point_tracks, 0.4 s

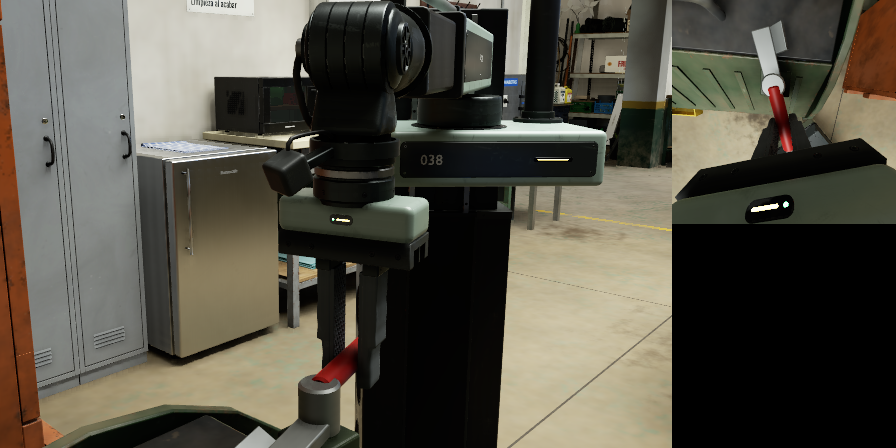R 12 118 573, -1 98 22, -91 -10 40, 20. Camera 1194, 0 -98 -22
0: (352.3, 224.8, 0.547)
1: (372.3, 370.0, 0.565)
2: (328.1, 361.3, 0.581)

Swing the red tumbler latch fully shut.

0: (370.6, 228.7, 0.535)
1: (377.9, 376.0, 0.555)
2: (358.5, 368.6, 0.568)
